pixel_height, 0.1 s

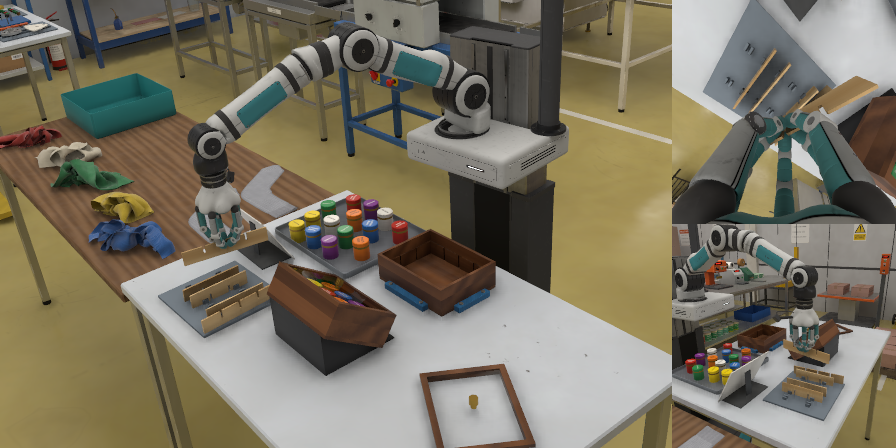R -353 876 1589, -1 100 0, 42 0 -91, 10, tips 0 -7 145, 12 -2 147, 8 14 146, -8 14 147, -12 -2 147. Base. Camera 1044, -5 48 88, 99 10 0

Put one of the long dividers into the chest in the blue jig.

R236242176499513499490t500502499i498504497m499496498r502496498l502504498 B500500500
